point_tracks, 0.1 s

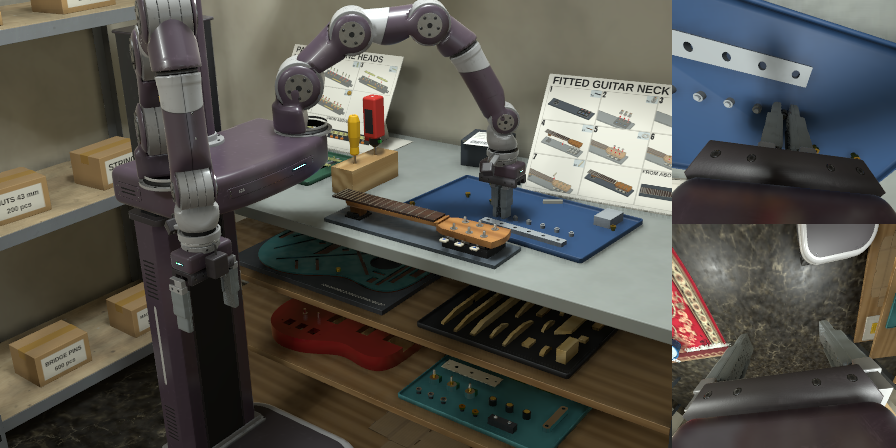R -216 148 1437, 5 92 39, 63 -33 70, 94. L 384 -29 1961, 6 92 38, -74 -21 63, 11. Base. Camera 767, -5 -92 -39
0: (200.0, 245.6, 1.391)
1: (182.1, 323.8, 1.397)
2: (231.9, 296.9, 1.477)
10: (501.5, 161.3, 1.915)
11: (495.1, 209.2, 1.971)
12: (506.7, 211.9, 1.951)
base: (0.000, 0.000, 0.000)

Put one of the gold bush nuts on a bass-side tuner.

0: (200.2, 245.6, 1.391)
1: (182.3, 323.7, 1.397)
2: (232.0, 296.9, 1.477)
10: (499.2, 161.3, 1.919)
11: (494.4, 209.4, 1.972)
12: (502.1, 211.2, 1.959)
base: (0.000, 0.000, -0.001)
